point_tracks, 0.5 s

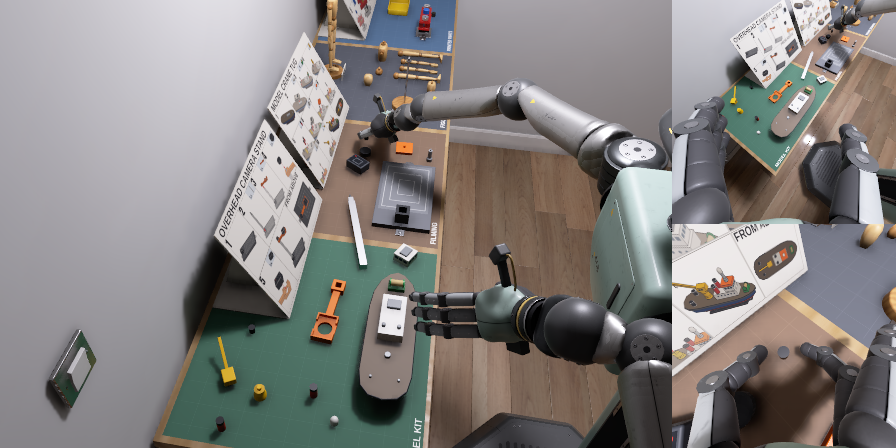R 104 -296 1896, -42 2 91, 81 -45 38, 38, tips 0 -28 145, 23 101 131, 0 27 146, -23 98 133. L 192 115 906, -38 -4 92, 91 -20 36, 126, tips 0 76 145, 23 -74 147, 0 -74 147, -23 -74 147. Base. Camera 1188, 1 -70 -72
0: (386.5, 123.3, 1.787)
1: (360.5, 133.2, 1.885)
2: (374.8, 126.1, 1.907)
3: (0.000, -0.028, 0.145)
4: (0.023, 0.101, 0.131)
5: (0.000, 0.027, 0.146)
6: (-0.023, 0.098, 0.133)
10: (513.8, 313.0, 0.795)
11: (500.9, 287.5, 0.933)
12: (420.6, 311.5, 0.880)
13: (0.000, 0.076, 0.145)
14: (0.023, -0.074, 0.147)
15: (0.000, -0.074, 0.147)
16: (-0.023, -0.074, 0.147)
base: (0.000, 0.000, 0.000)

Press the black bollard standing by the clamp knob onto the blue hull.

0: (387.1, 119.1, 1.775)
1: (361.0, 129.3, 1.874)
2: (375.4, 122.2, 1.895)
4: (0.023, 0.104, 0.128)
5: (0.000, 0.027, 0.147)
6: (-0.023, 0.104, 0.128)
10: (513.8, 313.2, 0.795)
11: (500.9, 287.6, 0.933)
12: (420.5, 311.6, 0.880)
